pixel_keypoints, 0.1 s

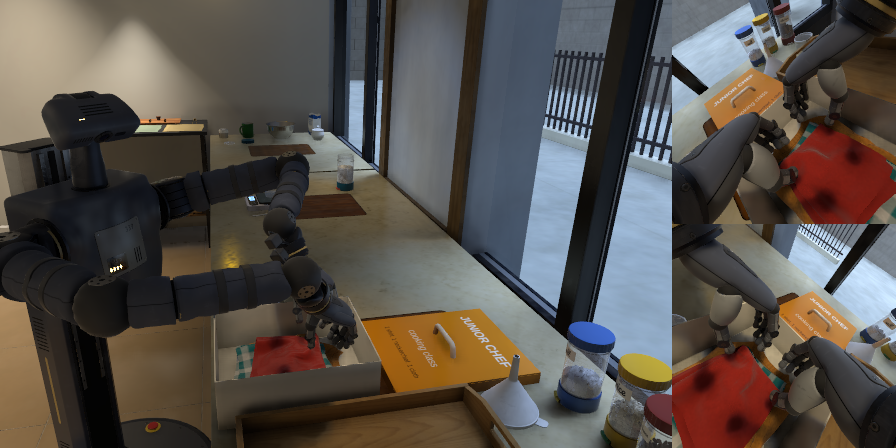R -28 236 1056, -21 85 48, 80 -13 59, 36, tips 15 21 125, 21 73 125, 4 73 125, -13 73 122, -28 75 109. L -53 209 1130, -14 99 9, -98 -15 15, 36, tips 15 -21 124, 21 -72 125, 4 -73 125, -13 -73 122, -28 -75 110. Base. Camera 707, 1 -94 -35

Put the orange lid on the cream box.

R498588494472664492498652496t500500500i500499500m500499500r500500500l500500500 L482549494461625494489633493t500500500i500499500m500500500r500500500l500500500 B500500500
